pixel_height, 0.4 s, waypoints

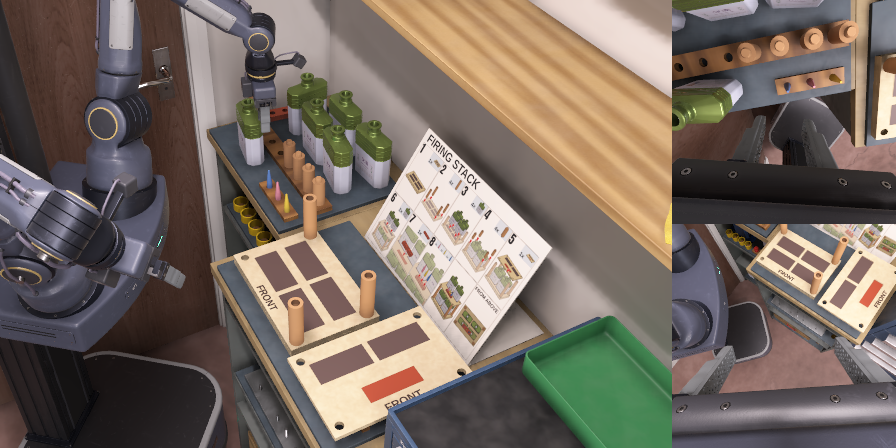R -275 860 847, 21 84 50, 93 0 -38, 110. L -152 1087 1548, 0 100 -1, 21 -1 -98, 40. Base. Camera 1300, 1 67 74, 100 -1 0

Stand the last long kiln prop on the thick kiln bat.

R141267440500500500500 L256083219501483500500 B500500500
